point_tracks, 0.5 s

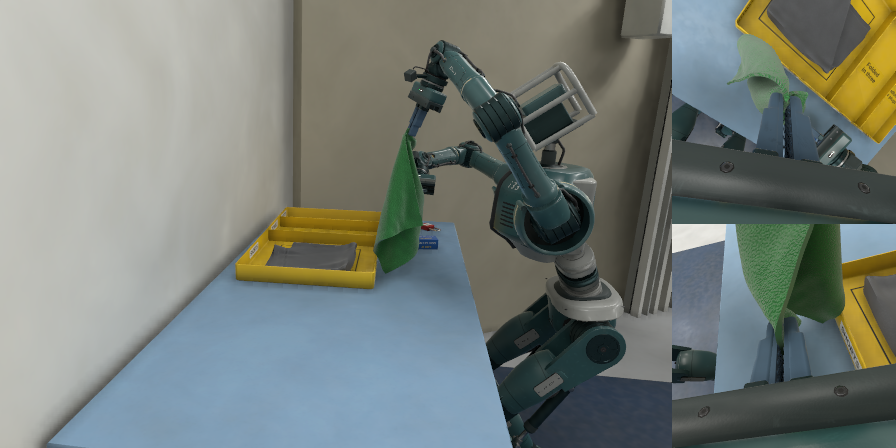R 240 -64 1631, -19 67 -72, -98 -11 15, 3. L 205 -251 1441, -36 87 34, -31 -45 84, 4. Base. Camera 555, 2 -96 -26
0: (416.9, 177.8, 1.717)
1: (417.5, 202.3, 1.629)
2: (409.9, 201.5, 1.633)
10: (429.9, 87.2, 1.401)
11: (409.2, 128.5, 1.451)
12: (413.0, 131.2, 1.431)
base: (0.000, 0.000, 0.000)

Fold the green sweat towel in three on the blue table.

0: (418.4, 164.1, 1.716)
1: (416.3, 192.5, 1.644)
2: (409.3, 191.4, 1.648)
10: (428.9, 89.6, 1.388)
11: (407.3, 131.0, 1.436)
12: (412.5, 134.2, 1.418)
